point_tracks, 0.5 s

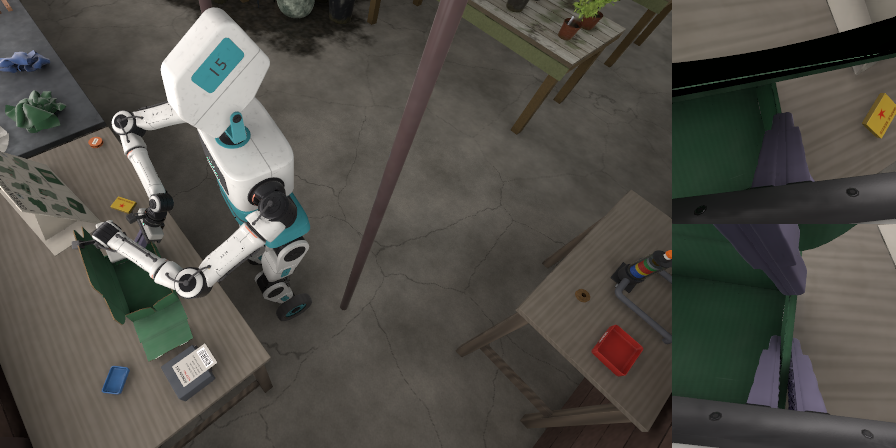R -745 99 1368, -59 66 47, -53 -75 39, 9. L -776 89 1294, -43 23 88, -41 -91 4, 0. Base. Camera 1329, 10 -51 -85
0: (146.6, 228.4, 1.312)
1: (136.8, 252.4, 1.362)
2: (134.3, 246.4, 1.374)
10: (111.8, 242.1, 1.189)
11: (114.4, 245.6, 1.294)
12: (116.5, 250.8, 1.294)
base: (0.000, 0.000, 0.000)

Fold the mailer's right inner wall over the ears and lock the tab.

0: (147.9, 230.6, 1.326)
1: (138.3, 254.0, 1.378)
2: (135.9, 248.3, 1.389)
10: (119.3, 248.3, 1.224)
11: (120.7, 251.2, 1.329)
12: (123.0, 256.2, 1.328)
